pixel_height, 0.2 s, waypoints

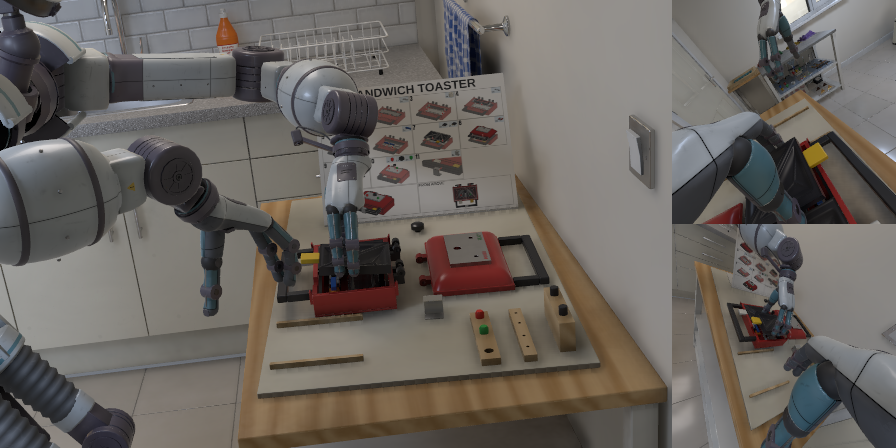R -199 576 1298, 0 100 0, 75 0 66, 112, tips 21 -8 153, 30 124 155, 6 125 155. L -61 651 1574, -6 100 -1, 0 1 100, 102, tips 21 4 154, 30 -118 155, 6 -119 155. Base. Camera 754, -4 35 93, 99 11 0

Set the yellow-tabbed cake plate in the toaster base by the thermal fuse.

R246286179500500500499t500501500i500499500m500500500 L342256096500501500485t500462502i500528501m500515500 B500500500
